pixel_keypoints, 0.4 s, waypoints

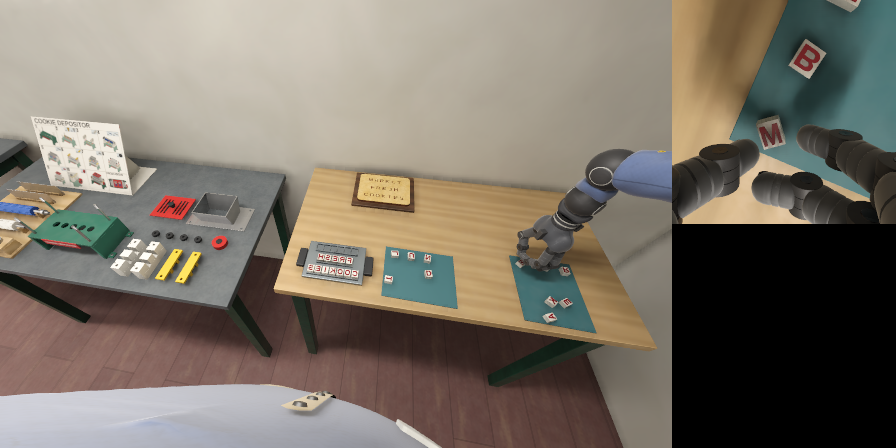R 613 113 866, 1 65 76, 17 75 -64, 12, tips 0 -30 177, 15 19 178, -15 -11 160. Base. Camera 797, -1 -64 -77

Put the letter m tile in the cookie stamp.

R705524533680548533688565526t500499501i500500500m500500500 B500500500
